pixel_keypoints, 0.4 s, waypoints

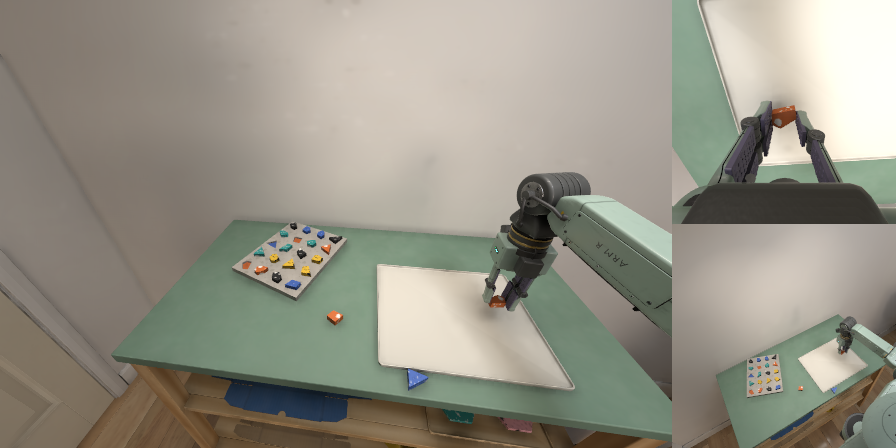R 356 157 535, 1 84 54, -97 -11 20, 30. Base. Camera 492, 0 -84 -54

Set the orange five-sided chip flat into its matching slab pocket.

R599524568597585573579588546 B500500500
